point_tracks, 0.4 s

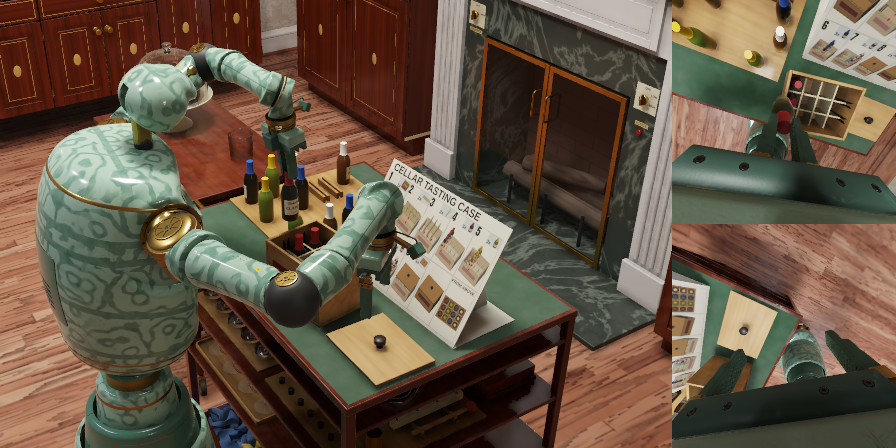R 78 139 1776, -1 86 52, -34 48 -81, 110. L -111 -125 2131, 10 81 57, 63 40 -67, 18. Base. Camera 2072, 0 -86 -51
0: (376.6, 242.1, 1.714)
1: (384.6, 276.3, 1.828)
2: (364.4, 312.5, 1.723)
10: (281.1, 125.4, 2.062)
11: (292.7, 173.0, 2.118)
12: (283.0, 167.1, 2.144)
base: (0.000, 0.000, 0.000)

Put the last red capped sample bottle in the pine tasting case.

0: (376.4, 242.2, 1.714)
1: (384.5, 276.3, 1.828)
2: (364.2, 312.6, 1.723)
10: (271.8, 137.7, 2.020)
11: (281.5, 184.4, 2.082)
12: (276.4, 181.2, 2.096)
